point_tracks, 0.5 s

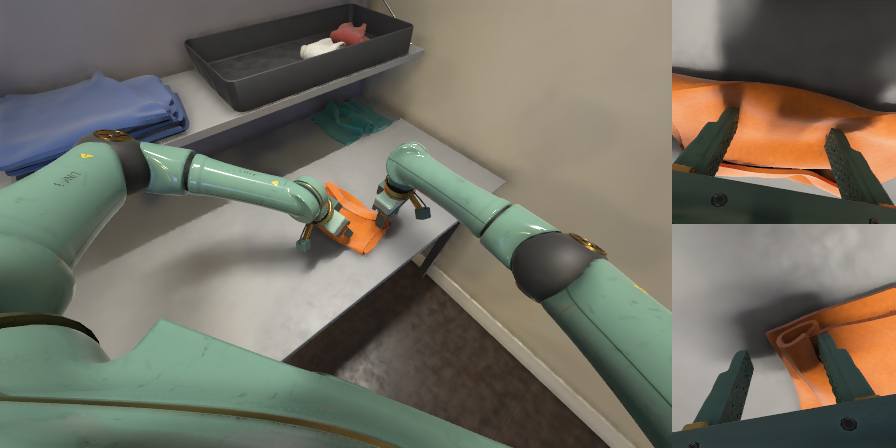R 142 -21 672, -2 49 87, -72 60 -35, 56. L 4 3 663, 31 24 92, -74 -54 40, 75. Base. Head 17 54. Camera 566, 0 -58 -81
0: (396.7, 189.0, 0.567)
1: (395.1, 207.5, 0.685)
2: (377.4, 223.8, 0.658)
10: (320.1, 211.7, 0.553)
11: (323.9, 215.0, 0.682)
12: (349.6, 233.9, 0.644)
base: (0.000, 0.000, 0.000)
head: (0.300, 0.948)

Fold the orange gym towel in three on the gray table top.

0: (399.8, 184.4, 0.577)
1: (397.5, 203.0, 0.695)
2: (380.8, 219.5, 0.668)
10: (320.1, 212.0, 0.555)
11: (323.9, 215.4, 0.683)
12: (349.6, 234.2, 0.646)
